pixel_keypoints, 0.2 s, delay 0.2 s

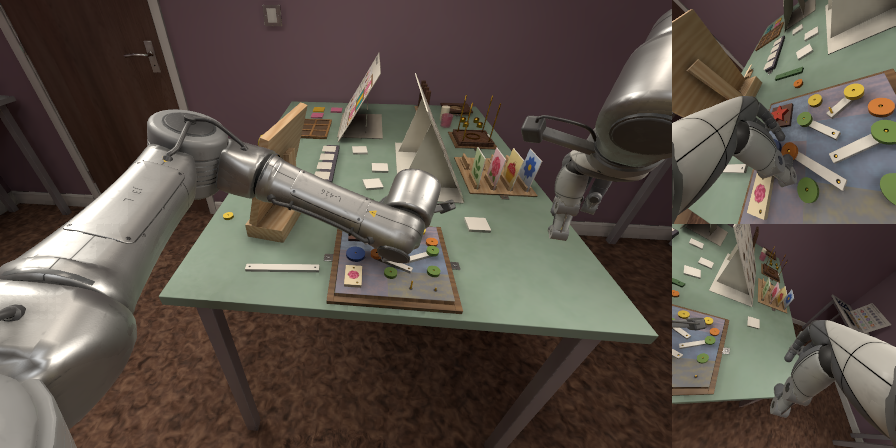R 321 -1 469, 1 79 61, 55 -51 66, 24, tips 15 23 122, 17 79 124, 6 47 80, -11 43 71. L 92 58 715, 0 79 61, 42 55 -72, 13, tips 16 -30 122, 18 -72 124, 7 -47 80, -11 -44 71. Base. Head 23 37. Camera 527, 0 -79 -61

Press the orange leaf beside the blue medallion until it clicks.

R755383501714508504717487497t500501500i500499500m500500499r499500499 L544472501542542505537532497t501494500i501506500m500500500r500500499 B500500500 E500500
